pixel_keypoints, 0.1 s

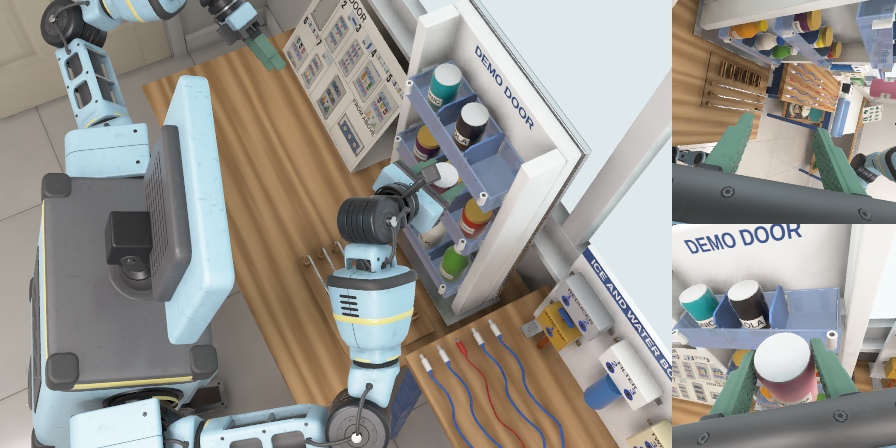R 177 -76 1282, 62 -34 71, 69 66 -29, 52. L -118 -304 1472, 60 72 35, 31 19 -93, 59. Base. Camera 1712, 4 -43 -90

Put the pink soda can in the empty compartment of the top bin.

R580440477610390476636429477 L396183500 B500500500
